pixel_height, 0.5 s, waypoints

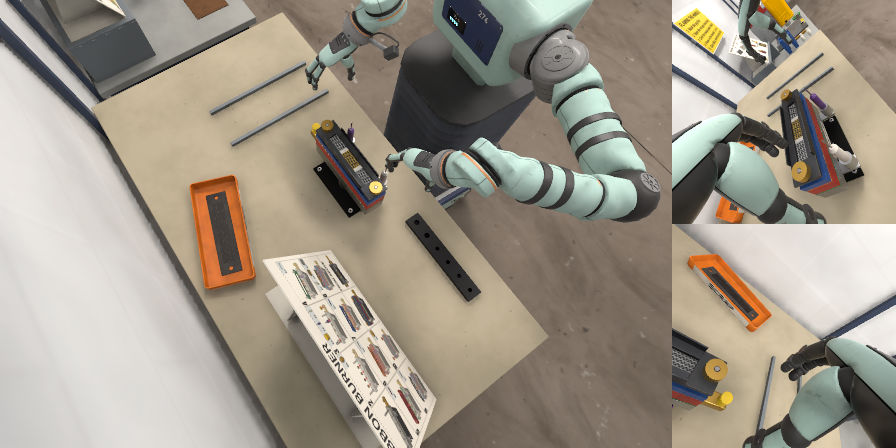R 9 704 569, 0 100 0, -96 0 -26, 70, tips 12 -2 104, 18 81 105, 4 80 105. L 169 703 337, 0 100 0, 81 1 -59, 70, tips 13 2 105, 17 -80 105, 3 -81 105. Base. Camera 940, 2 95 32, 100 -2 0

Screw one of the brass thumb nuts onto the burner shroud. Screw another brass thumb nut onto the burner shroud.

R332079236501501500500t500500500i500500500m500500500 L410175237500501500499t500500500i500500500m500500500 B500500500
